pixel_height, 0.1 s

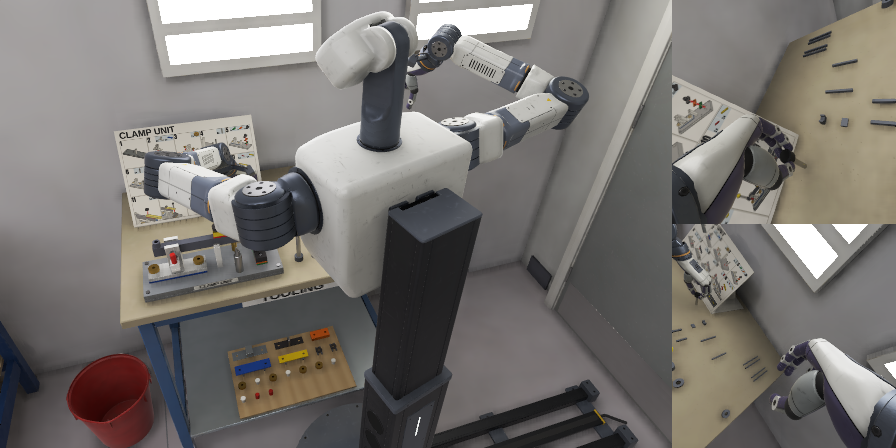R 201 630 1331, 0 100 1, -68 0 73, 36, tips 15 21 124, 24 72 125, 6 72 125, -10 40 66, -22 39 59. L -266 933 1275, 0 100 -1, -46 -1 -89, 12, tips 15 -34 123, 24 -62 125, 5 -60 124, -9 -40 61, -21 -40 55. Base. Camera 1015, 1 63 77, 100 -2 0

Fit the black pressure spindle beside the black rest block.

R401100386500500500501t500499500m500500500l500500500 L246192094500500500488t502478492i498515495m500509496r500500498l500500499 B500500500
